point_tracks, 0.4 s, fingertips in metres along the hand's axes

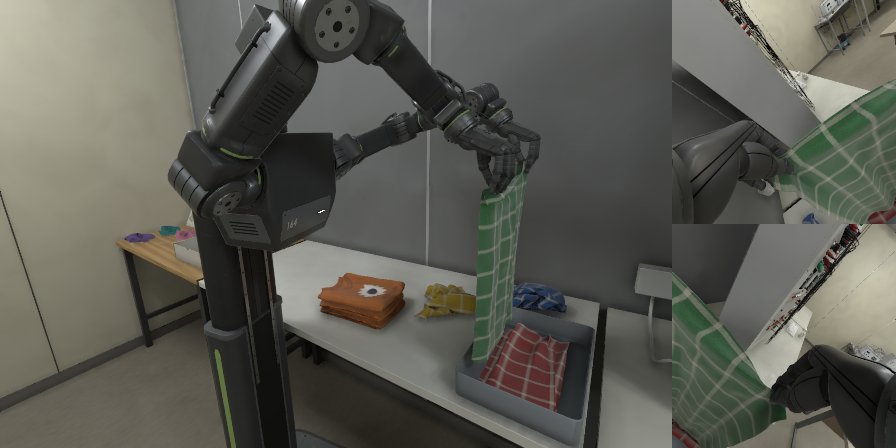R 300 -68 600, 16 96 24, 78 3 -63, 0, tips 15 34 105, 19 43 106, 5 40 105, -10 38 102, -23 40 92. L 446 -133 765, 12 97 19, -76 -3 65, 0, tips 13 -42 104, 18 -48 107, 3 -37 105, -11 -38 102, -23 -40 91. Base. Camera 547, -6 -97 -25
0: (492.8, 120.2, 0.572)
1: (489.8, 186.9, 0.606)
2: (501.5, 186.4, 0.594)
3 thumb: (0.015, 0.034, 0.105)
4 index: (0.019, 0.043, 0.106)
5 middle: (0.005, 0.040, 0.105)
6 ring: (-0.010, 0.038, 0.102)
7 little: (-0.023, 0.040, 0.092)
10: (521.7, 114.7, 0.741)
11: (517.6, 167.4, 0.771)
12: (527.1, 166.7, 0.758)
13 thumb: (0.013, -0.042, 0.104)
14 index: (0.018, -0.048, 0.107)
15 middle: (0.003, -0.037, 0.105)
16 ring: (-0.011, -0.038, 0.102)
17 little: (-0.023, -0.040, 0.091)
base: (0.000, 0.000, 0.000)

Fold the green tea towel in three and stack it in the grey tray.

0: (490.7, 136.2, 0.576)
1: (487.8, 201.4, 0.611)
2: (499.4, 201.3, 0.598)
3 thumb: (0.016, 0.066, 0.088)
4 index: (0.015, 0.023, 0.095)
5 middle: (0.004, 0.032, 0.100)
7 little: (-0.023, 0.041, 0.092)
10: (519.8, 127.1, 0.744)
11: (515.8, 179.1, 0.774)
12: (525.2, 178.6, 0.761)
13 thumb: (0.017, -0.070, 0.088)
14 index: (0.016, -0.027, 0.098)
15 middle: (0.005, -0.029, 0.100)
17 little: (-0.023, -0.040, 0.092)
